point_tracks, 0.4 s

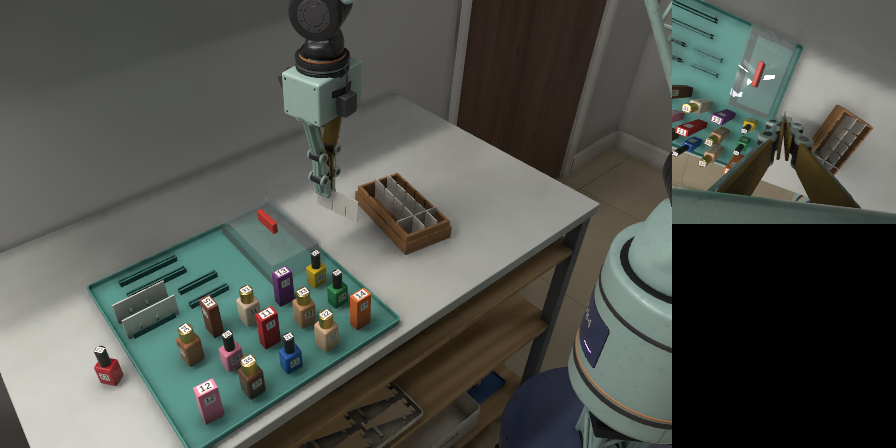R -21 -76 1127, 0 77 64, 61 -51 61, 1. Base. Camera 827, -2 -77 -64
0: (322.9, 128.3, 1.050)
1: (320.6, 185.7, 1.121)
2: (327.5, 180.5, 1.133)
base: (0.000, 0.000, 0.000)

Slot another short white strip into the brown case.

0: (361.5, 121.8, 1.074)
1: (361.0, 178.7, 1.143)
2: (361.5, 172.8, 1.158)
base: (0.000, 0.000, -0.001)
